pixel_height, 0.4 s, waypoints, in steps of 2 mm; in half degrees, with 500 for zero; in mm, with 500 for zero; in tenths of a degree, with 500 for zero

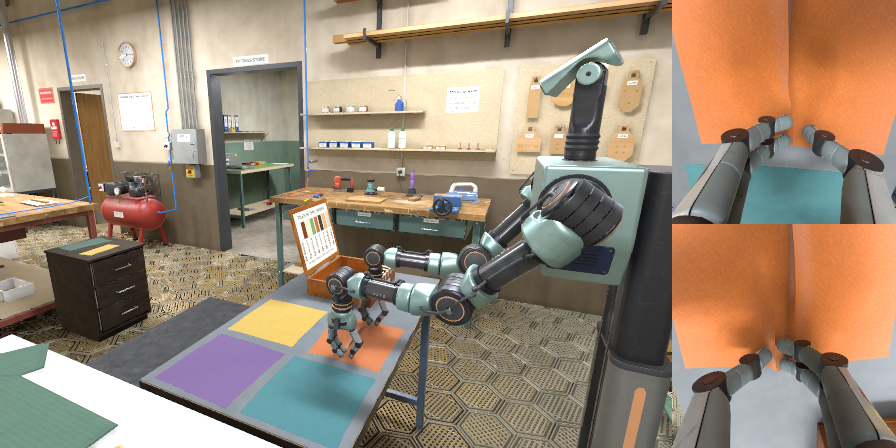R 120 641 1183, -5 100 -5, -90 -2 43, 6, tips 0 -22 145, 12 1 145, -12 2 145. L 18 641 993, 1 100 8, 90 3 -43, 11, tips 0 29 145, 12 1 144, -12 1 144. Base. Camera 1458, 0 24 97, 100 0 0

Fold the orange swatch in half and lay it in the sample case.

R369320407500500500494t500507498i500497499m500497499 L341351407500500501489t500494499i500502499m500502500 B500500500
